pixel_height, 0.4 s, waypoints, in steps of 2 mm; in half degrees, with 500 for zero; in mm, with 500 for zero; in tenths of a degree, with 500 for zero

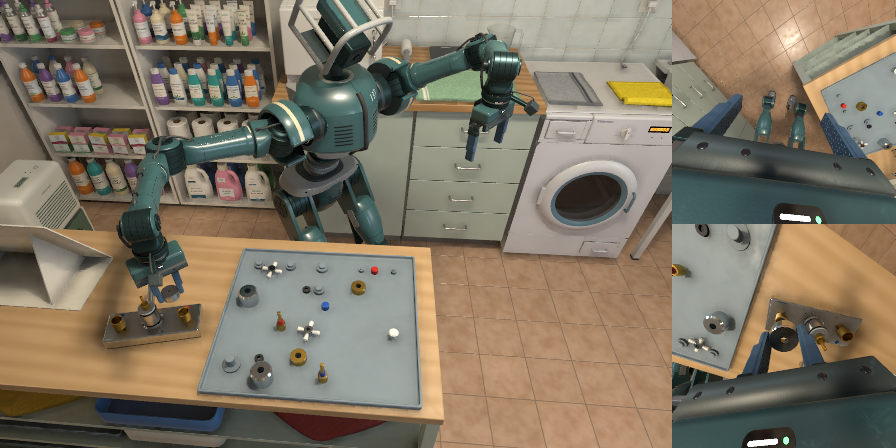R -394 811 666, 1 100 1, -83 1 -56, 36. L 360 645 984, 0 100 0, -75 0 -66, 110. Base. Camera 1837, -1 68 74, 100 2 0

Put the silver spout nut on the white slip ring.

R136284517500502500486 L484146596 B500500500
